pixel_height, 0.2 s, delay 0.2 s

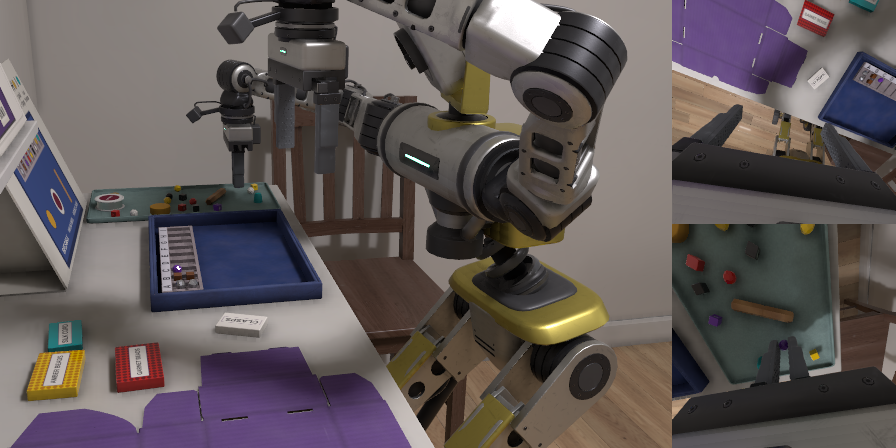R -189 418 1468, 0 100 0, -23 0 97, 13. L -31 193 810, 0 100 0, -40 0 92, 110. Base. Camera 456, 1 33 95, 100 -2 0

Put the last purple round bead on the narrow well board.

R230175067500500500487 L303148263 B500500500
